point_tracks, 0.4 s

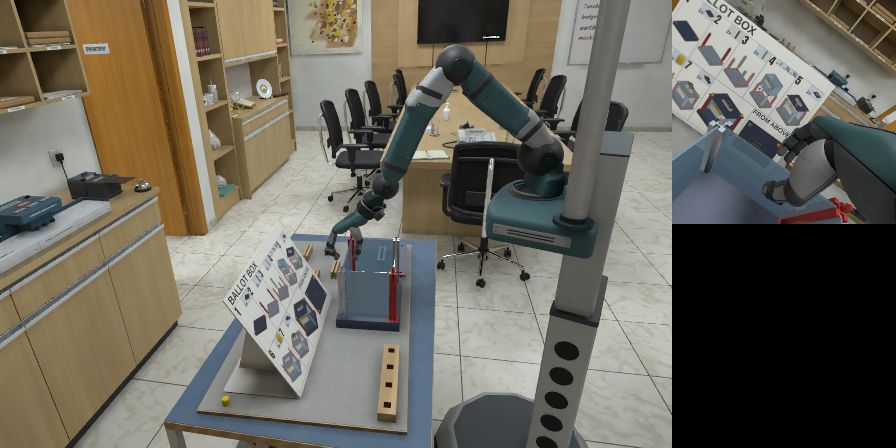R 29 93 1309, 2 96 29, -98 -3 19, 40, tips 15 19 124, 21 74 125, 5 74 125. Base. Camera 807, -4 -91 -41
0: (344.1, 215.2, 1.275)
1: (354.9, 254.9, 1.303)
2: (334.9, 254.0, 1.315)
3: (0.015, 0.019, 0.124)
4: (0.021, 0.074, 0.125)
5: (0.005, 0.074, 0.125)
base: (0.000, 0.000, 0.000)

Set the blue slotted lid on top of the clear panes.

0: (348.1, 194.5, 1.274)
1: (358.5, 234.2, 1.308)
2: (338.5, 233.3, 1.319)
4: (0.022, 0.074, 0.126)
